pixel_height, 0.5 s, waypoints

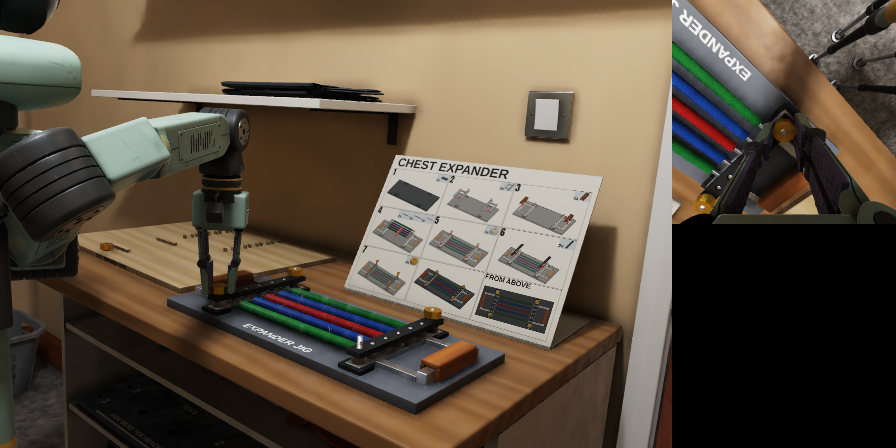R -176 288 968, -1 100 0, -100 -1 -5, 25. Base. Camera 354, 1 19 98, 100 -5 0

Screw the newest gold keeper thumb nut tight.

R219280067499471500510 B500500500
